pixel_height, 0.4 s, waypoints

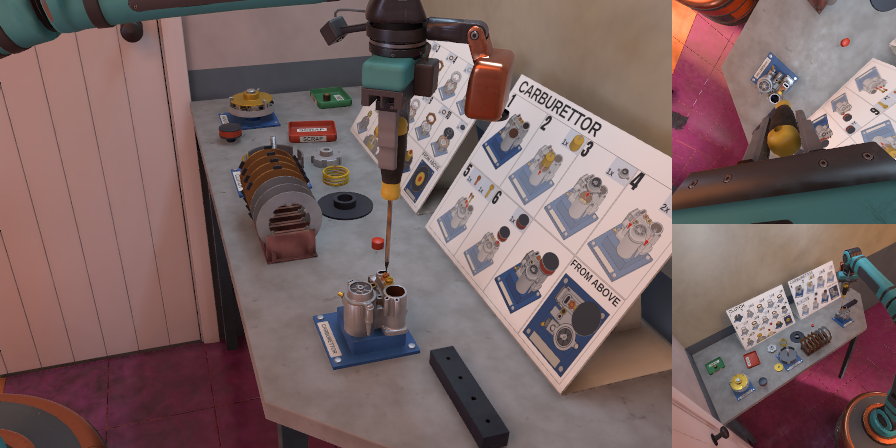R 67 315 718, 0 100 -1, 35 1 94, 33. Camera 581, 0 50 87, 100 0 0

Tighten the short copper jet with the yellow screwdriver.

R390151266500386500490
